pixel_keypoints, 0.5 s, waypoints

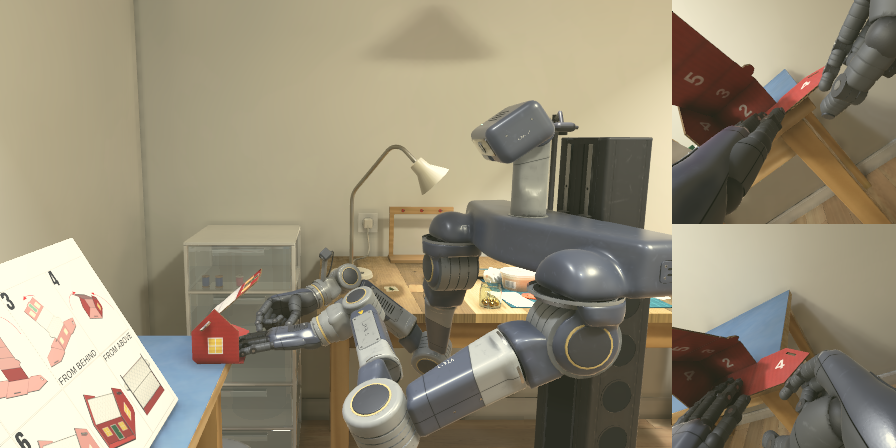R -140 228 1162, -24 55 -80, -97 -6 25, 22, tips 15 21 124, 15 72 125, 6 43 74, -10 40 66, -22 39 59. L -136 302 1071, -42 90 12, 91 41 7, 30, tips 56 -104 74, 27 -144 97, 4 -154 102, -18 -145 97, -40 -123 85. Base. Camera 1231, 0 -99 -15

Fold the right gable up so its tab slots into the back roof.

R454613497441661493427665497t500505500i500495500m500500500r500500500l500500500 L453654501441738501425730502t500500500i500509510m502514513r500505506l500500501 B500500500
